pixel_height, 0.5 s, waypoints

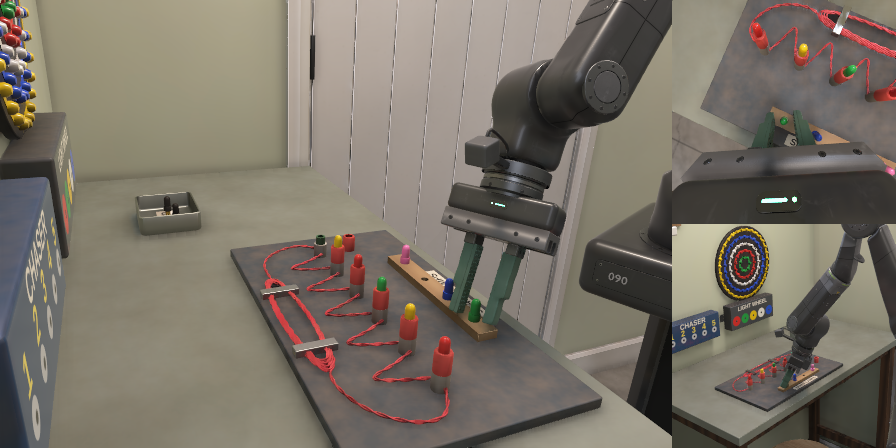R 154 280 505, -26 90 -33, -78 0 62, 26. Base. Camera 318, 1 36 93, 100 -3 0

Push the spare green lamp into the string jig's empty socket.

R475300045500500500474
